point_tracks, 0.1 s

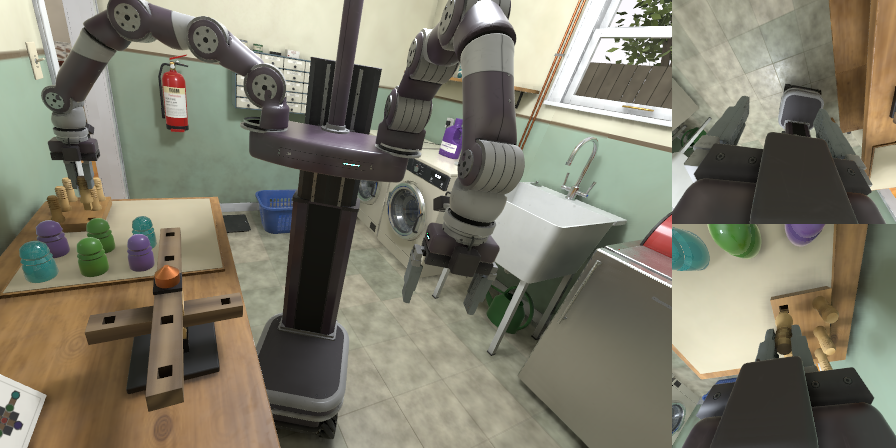R -709 -114 868, -15 88 45, -90 6 -42, 23. L 169 122 509, -15 88 45, -98 -18 2, 94. Base. Camera 1351, 15 -88 -45
0: (72.3, 139.6, 0.813)
1: (91.6, 182.3, 0.877)
2: (72.5, 182.4, 0.859)
10: (462.2, 234.0, 0.455)
11: (403.6, 290.7, 0.511)
12: (472.3, 303.3, 0.508)
base: (0.000, 0.000, 0.000)

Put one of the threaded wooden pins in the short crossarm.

0: (72.9, 127.5, 0.782)
1: (88.1, 172.7, 0.841)
2: (78.7, 172.7, 0.833)
10: (462.0, 234.0, 0.455)
11: (403.4, 290.6, 0.510)
12: (472.1, 303.2, 0.508)
